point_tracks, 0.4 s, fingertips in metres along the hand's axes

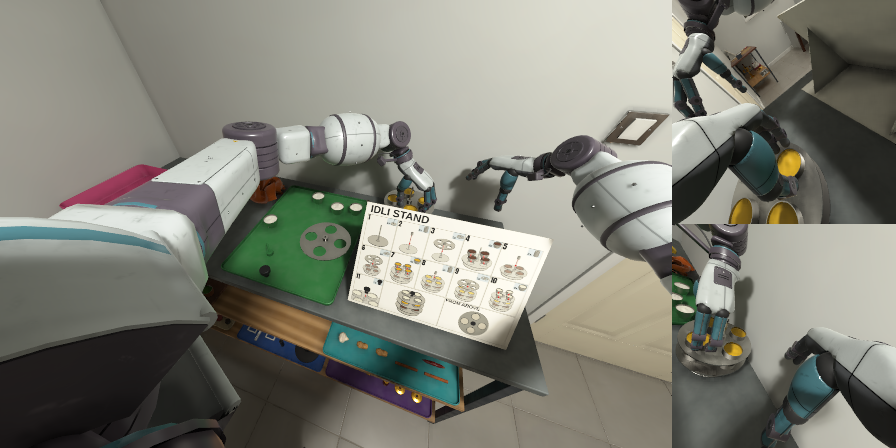R 501 -113 754, -6 57 82, -27 -80 54, 119, tips 21 -14 152, 30 130 154, 6 130 154. L 278 -69 823, 1 72 69, -87 -33 35, 52, tips 22 -21 153, 34 -95 154, 9 -93 154. Base. Head 42 43. Camera 630, 0 -73 -69
0: (508.5, 161.1, 0.656)
1: (497.3, 205.1, 0.717)
2: (471.5, 175.3, 0.791)
3 thumb: (0.021, -0.014, 0.152)
4 index: (0.030, 0.130, 0.154)
5 middle: (0.006, 0.130, 0.154)
10: (418.8, 175.9, 0.740)
11: (400.9, 201.3, 0.836)
12: (420.5, 207.3, 0.810)
13 thumb: (0.022, -0.021, 0.153)
14 index: (0.034, -0.095, 0.154)
15 middle: (0.009, -0.093, 0.154)
base: (0.000, 0.000, 0.000)
head: (0.735, 0.758)

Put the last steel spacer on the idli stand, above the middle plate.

0: (508.7, 160.9, 0.655)
1: (497.5, 204.9, 0.716)
2: (471.6, 175.1, 0.791)
5 middle: (0.006, 0.130, 0.155)
10: (424.7, 156.2, 0.692)
11: (403.0, 185.1, 0.790)
12: (428.1, 192.0, 0.759)
13 thumb: (0.022, -0.015, 0.153)
14 index: (0.033, -0.101, 0.154)
15 middle: (0.009, -0.101, 0.154)
head: (0.735, 0.757)
